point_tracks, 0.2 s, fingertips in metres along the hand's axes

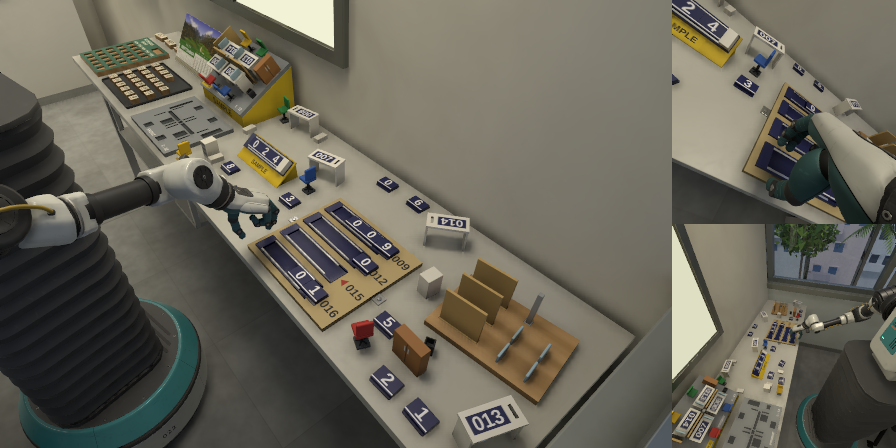R -184 9 993, 3 73 68, 82 -41 40, 46, tips 15 16 124, 23 77 125, 6 77 125, -10 40 66, -21 39 59. Base. Camera 754, -1 -74 -68
0: (244.3, 184.9, 0.911)
1: (240.2, 233.0, 0.980)
2: (266.1, 221.0, 1.006)
3 thumb: (0.015, 0.016, 0.124)
4 index: (0.023, 0.077, 0.125)
5 middle: (0.006, 0.077, 0.125)
6 ring: (-0.010, 0.040, 0.066)
7 little: (-0.021, 0.039, 0.059)
base: (0.000, 0.000, 0.000)

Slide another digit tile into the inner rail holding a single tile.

0: (244.5, 185.5, 0.911)
1: (240.3, 233.7, 0.979)
2: (266.4, 221.5, 1.006)
3 thumb: (0.016, 0.016, 0.124)
base: (0.015, 0.054, 0.046)
